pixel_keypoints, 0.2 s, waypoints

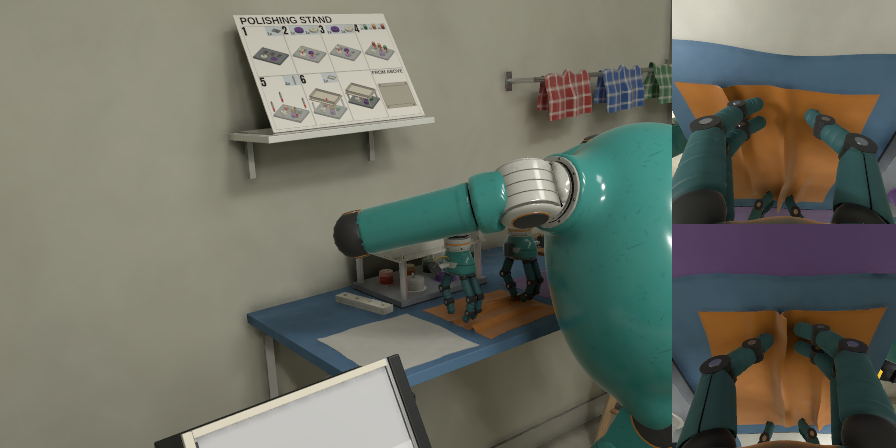R 450 168 1603, 7 98 21, 54 14 -83, 22, tips 0 -20 145, 12 19 147, -12 19 147. L 286 198 1508, 8 98 20, -51 -13 85, 45, tips 0 32 147, 12 -31 148, -12 -28 147. Base. Camera 558, -7 -97 -21

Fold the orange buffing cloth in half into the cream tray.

R681528499674596501690603496t500496500i500504500m500504500 L620548498614619496631628500t500498499i500502499m500499500 B500500500
